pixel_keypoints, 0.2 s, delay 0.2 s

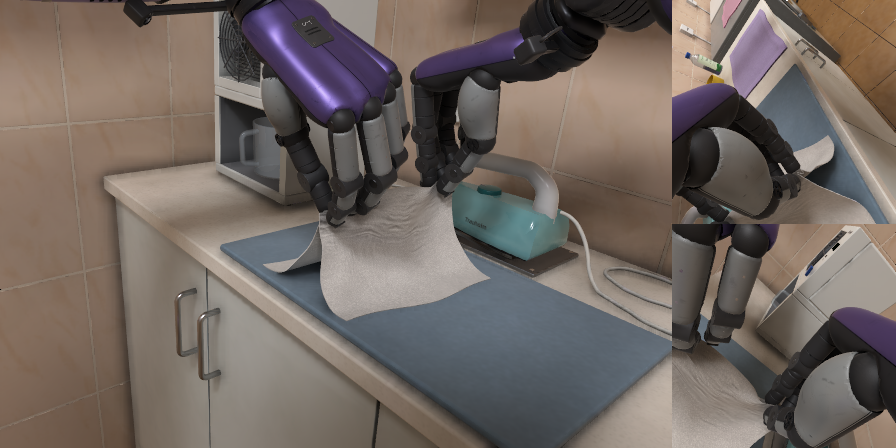R 148 -73 823, -11 82 56, -62 -50 61, 0, tips 27 61 216, 36 85 219, 8 83 217, -22 88 213, -48 92 191. L -5 -28 704, 10 80 59, -72 -36 60, 0, tips 27 -74 214, 37 -98 219, 7 -97 218, -22 -96 213, -48 -100 191. Camera 1204, 7 -93 -37

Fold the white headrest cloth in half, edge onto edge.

R599254497585372511576362509t501518495i499489496m500498499l500500500 L460261496468389508479397508t500498500i500505499m500501500r500502500l500502500
